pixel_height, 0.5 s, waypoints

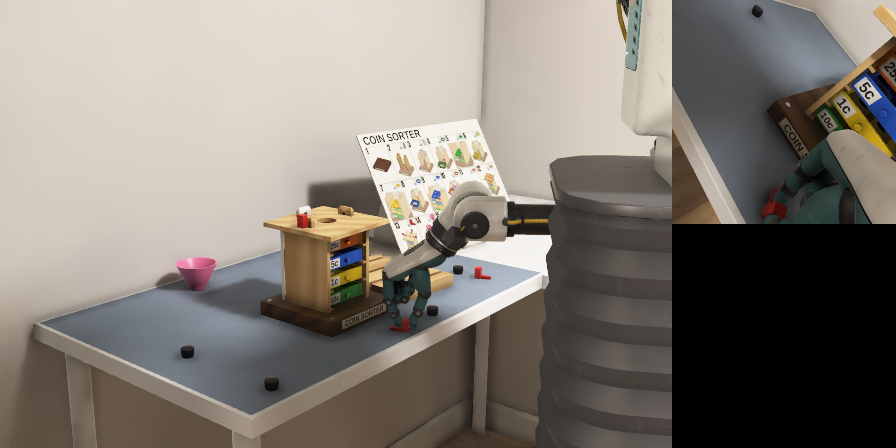R 113 493 1310, 0 100 1, -98 0 21, 1, tips 15 34 124, 16 56 126, 6 44 70, -10 40 61, -21 39 55. Base. Camera 516, 0 24 97, 100 1 0

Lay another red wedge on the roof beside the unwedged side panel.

R405292068500496498499t501507498i501493498m500500496r500501497l500501497 B500500500
